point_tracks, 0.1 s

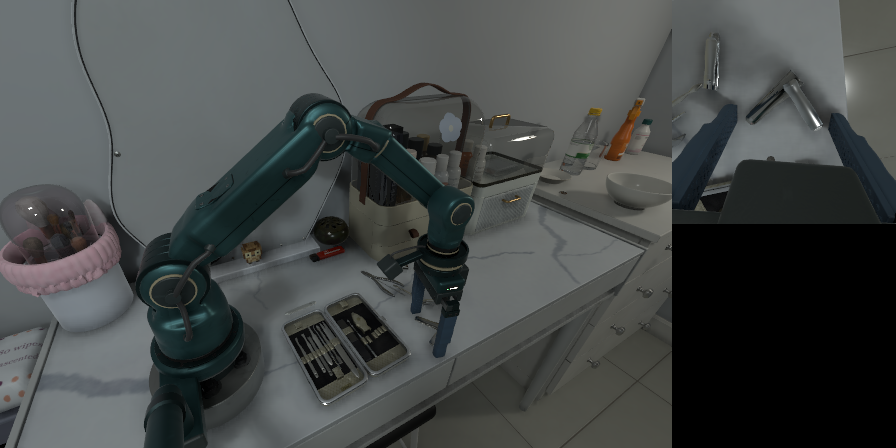R 155 175 515, 3 85 52, 18 51 -84, 80. Camera 1180, 0 -85 -52
0: (436.5, 272.0, 0.452)
1: (414.2, 304.3, 0.557)
2: (439.9, 351.4, 0.473)

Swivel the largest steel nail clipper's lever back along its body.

0: (436.4, 271.9, 0.452)
1: (415.1, 305.9, 0.553)
2: (438.7, 349.2, 0.476)
